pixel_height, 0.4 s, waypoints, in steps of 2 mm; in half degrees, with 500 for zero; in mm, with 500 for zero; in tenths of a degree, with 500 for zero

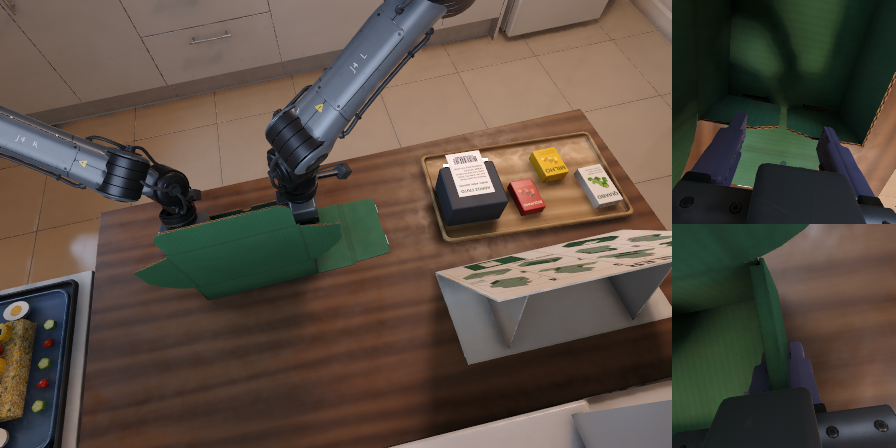R -347 789 342, 9 90 -42, -98 0 -22, 14. L -115 727 407, -3 100 -2, -22 1 97, 71. Base. Camera 1594, -6 87 48, 100 7 0

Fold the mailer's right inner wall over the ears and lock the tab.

R206269392499500501499 L307223430501500500501 B500500500
